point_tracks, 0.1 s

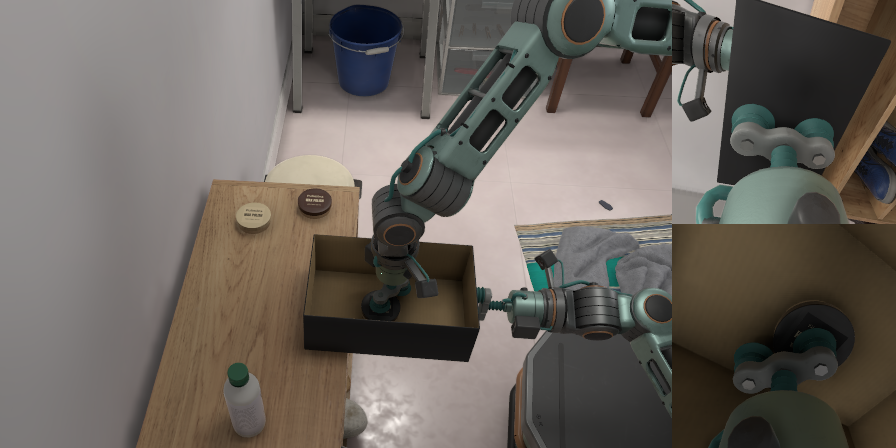R 87 115 1033, 1 67 74, -74 51 -45, 40. L 209 123 999, -100 -7 4, -2 66 75, 0. Camera 1419, 0 -66 -75
0: (393.9, 247.0, 0.944)
1: (402.5, 284.7, 1.047)
2: (376.3, 305.7, 1.020)
10: (548.6, 308.5, 0.995)
11: (469.1, 306.5, 1.007)
12: (471.3, 299.1, 0.992)

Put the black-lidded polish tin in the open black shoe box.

0: (394.0, 245.1, 0.941)
1: (402.6, 283.2, 1.043)
2: (376.4, 304.2, 1.017)
10: (548.6, 308.5, 0.995)
11: (469.1, 306.5, 1.007)
12: (471.4, 299.1, 0.992)
